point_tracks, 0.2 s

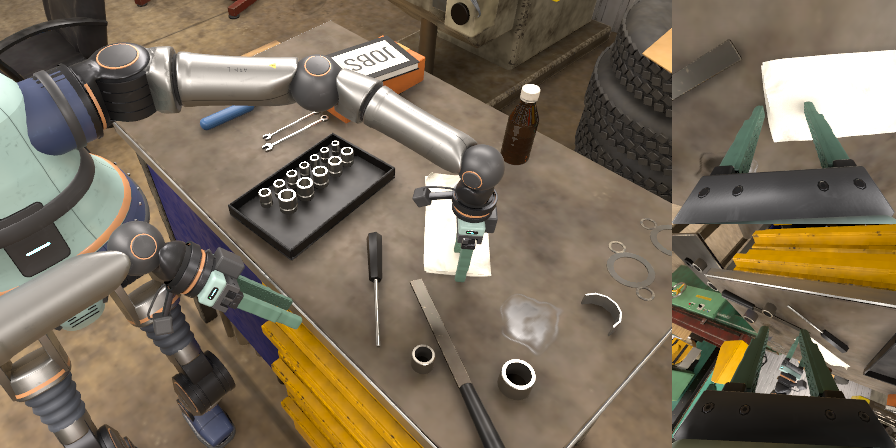R -70 124 801, 77 41 48, -33 -38 86, 40. L 221 66 1001, 3 65 76, 11 -75 65, 54. Camera 1651, -4 -68 -73
0: (212.6, 279.3, 0.743)
1: (292.0, 321.3, 0.775)
2: (281.0, 299.5, 0.827)
10: (469.2, 215.2, 0.910)
11: (458.5, 243.9, 1.024)
12: (459.8, 276.8, 0.977)

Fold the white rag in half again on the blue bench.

0: (213.2, 279.3, 0.743)
1: (292.5, 321.3, 0.775)
2: (281.5, 299.5, 0.827)
10: (468.6, 213.2, 0.919)
11: (458.0, 244.7, 1.028)
12: (459.0, 269.7, 0.992)
